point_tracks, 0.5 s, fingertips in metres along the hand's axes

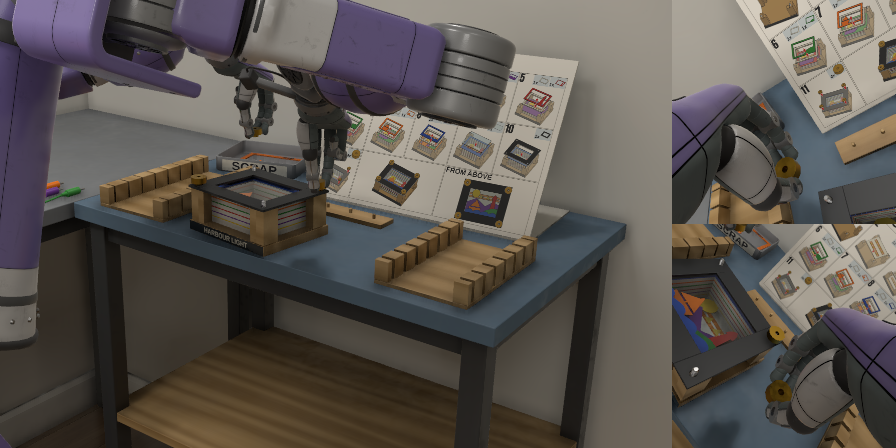R -27 -63 1316, -2 94 33, 23 -32 92, 17, tips 15 31 124, 24 63 125, 7 61 125, -10 41 57. L -133 -159 1515, -1 94 35, -47 30 -83, 17, tips 15 -30 124, 24 -61 125, 6 -63 125, -10 -41 57. Base. Camera 503, 2 -94 -34
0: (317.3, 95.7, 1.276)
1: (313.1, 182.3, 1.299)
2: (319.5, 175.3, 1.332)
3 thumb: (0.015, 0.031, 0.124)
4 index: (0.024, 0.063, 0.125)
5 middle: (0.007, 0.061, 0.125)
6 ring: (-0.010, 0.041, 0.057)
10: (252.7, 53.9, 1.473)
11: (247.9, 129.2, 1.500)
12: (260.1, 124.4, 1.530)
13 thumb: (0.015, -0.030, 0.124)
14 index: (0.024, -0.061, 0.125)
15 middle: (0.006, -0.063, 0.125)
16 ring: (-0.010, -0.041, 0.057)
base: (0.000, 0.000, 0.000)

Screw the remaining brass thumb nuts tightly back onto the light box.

0: (296.5, 88.5, 1.275)
1: (298.9, 173.7, 1.306)
2: (292.9, 169.7, 1.324)
3 thumb: (0.016, 0.042, 0.121)
4 index: (0.023, 0.056, 0.124)
5 middle: (0.006, 0.057, 0.123)
6 ring: (-0.010, 0.043, 0.056)
10: (255.9, 75.0, 1.460)
11: (256.3, 149.9, 1.491)
12: (256.5, 146.3, 1.512)
13 thumb: (0.016, -0.040, 0.121)
14 index: (0.023, -0.056, 0.123)
15 middle: (0.006, -0.059, 0.123)
16 ring: (-0.010, -0.042, 0.056)
